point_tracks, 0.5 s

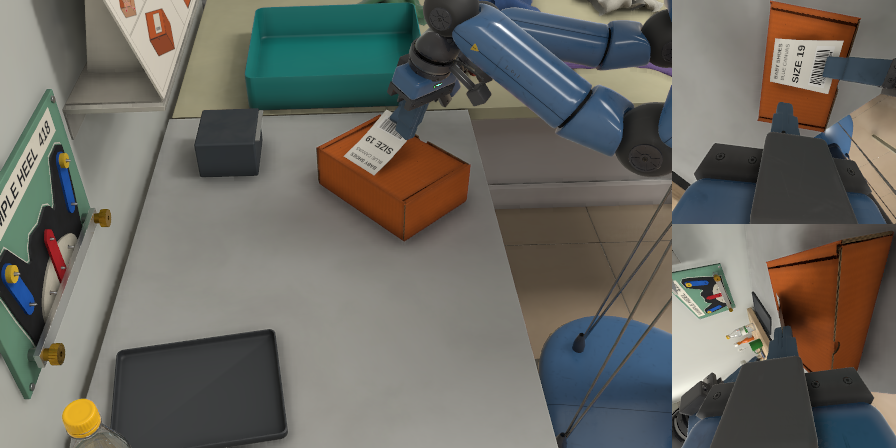R 111 -181 1273, -64 77 -10, 40 43 81, 0. L 111 -152 1171, -20 63 75, 76 -38 53, 0. Base. Camera 826, -3 -76 -65
0: (443.0, 66.1, 1.284)
1: (397.7, 114.8, 1.265)
2: (401.6, 121.2, 1.281)
10: (427.7, 67.3, 1.081)
11: (409.8, 125.2, 1.176)
12: (400.9, 129.2, 1.165)
base: (0.000, 0.000, 0.000)

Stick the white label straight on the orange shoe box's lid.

0: (445.4, 80.2, 1.309)
1: (401.1, 128.5, 1.291)
2: (404.9, 134.5, 1.307)
10: (402.3, 78.2, 1.159)
11: (386.8, 131.6, 1.253)
12: (378.3, 135.4, 1.243)
